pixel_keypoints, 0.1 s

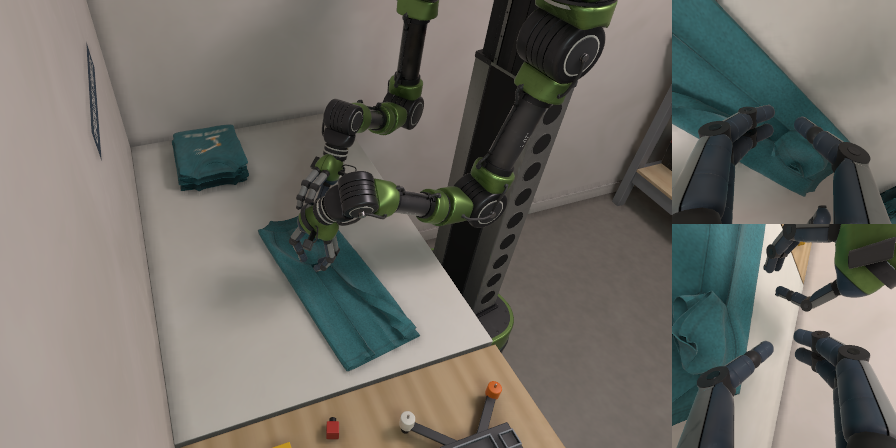R -69 -37 1259, -45 85 -27, -20 -39 -90, 22, tips 0 -20 146, 12 19 147, -12 19 147. L -55 81 1203, -15 73 66, -92 -34 17, 22, tips 0 20 146, 12 -19 147, -12 -19 147. Base. Camera 1791, 2 -72 -69

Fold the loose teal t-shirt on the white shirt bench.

R490413502468480511458465510t500499500i500500500m500500500 L472483514458534516476547512t500501500i500500500m500500500 B500500500
